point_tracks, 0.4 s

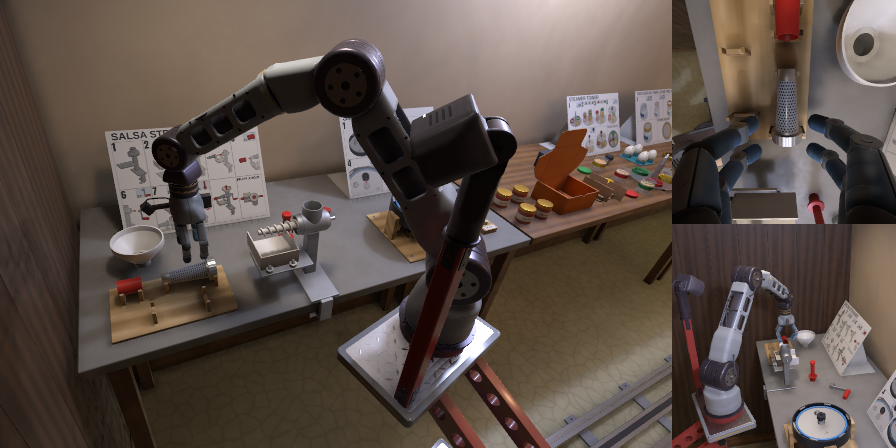R -340 53 934, -10 82 57, -46 -54 70, 54, tips 18 -35 146, 18 35 146, -18 34 146, -18 -35 147. Base. Camera 734, 10 -82 -57
0: (185.2, 202.5, 0.866)
1: (194.5, 254.8, 0.908)
2: (188.1, 236.6, 0.960)
3: (0.018, -0.035, 0.146)
4: (0.018, 0.035, 0.146)
5: (-0.018, 0.034, 0.146)
6: (-0.018, -0.035, 0.147)
base: (0.000, 0.000, 0.000)

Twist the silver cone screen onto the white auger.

0: (184.1, 207.7, 0.874)
1: (192.9, 259.5, 0.916)
2: (186.7, 241.0, 0.968)
3: (0.018, -0.035, 0.147)
4: (0.018, 0.035, 0.147)
5: (-0.018, 0.035, 0.146)
